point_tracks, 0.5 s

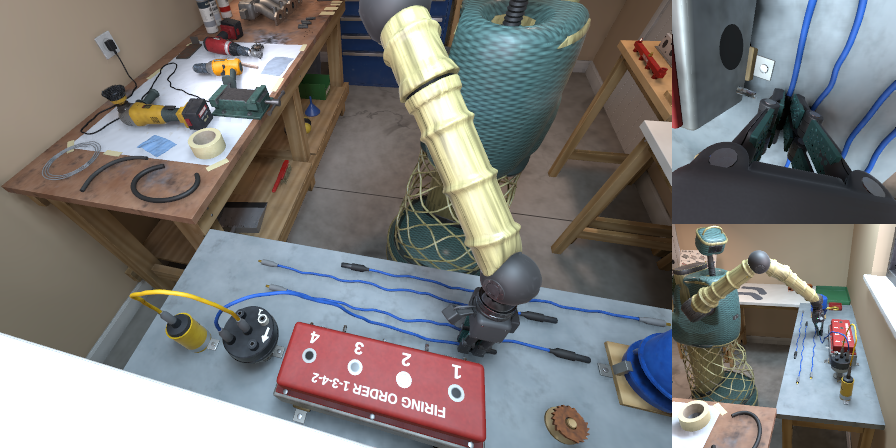R 288 254 654, 4 73 68, 25 -67 70, 11. Base. Camera 1536, -8 -61 -79
0: (487.8, 312.8, 0.572)
1: (471.1, 349.6, 0.644)
2: (470.3, 335.8, 0.665)
base: (0.000, 0.000, 0.000)

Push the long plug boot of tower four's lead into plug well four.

0: (487.1, 314.6, 0.571)
1: (470.3, 352.9, 0.641)
2: (469.4, 333.0, 0.671)
